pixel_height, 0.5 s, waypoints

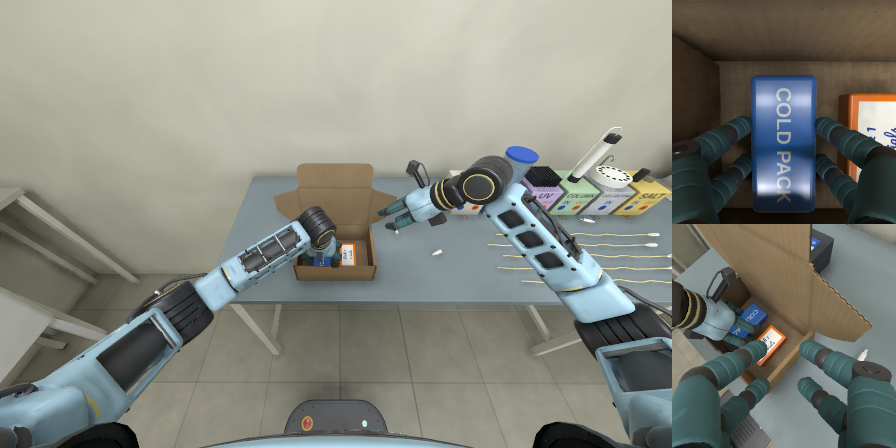R 139 402 390, -50 78 38, 73 14 67, 26, tips 19 -21 132, 19 21 131, -19 20 131, -19 -21 131. L -43 589 397, 0 96 29, 100 1 -1, 51, tips 19 33 131, 19 -34 131, -19 -34 131, -19 33 131. Base. Head 0 48. Camera 617, 0 74 67, 100 0 0

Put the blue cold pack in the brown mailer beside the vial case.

R395191263516455517501t500500499i500501500m500501500r500499500 L321252039499500500517t500510500i500491500m500491500r500509500 B500500500 E500500
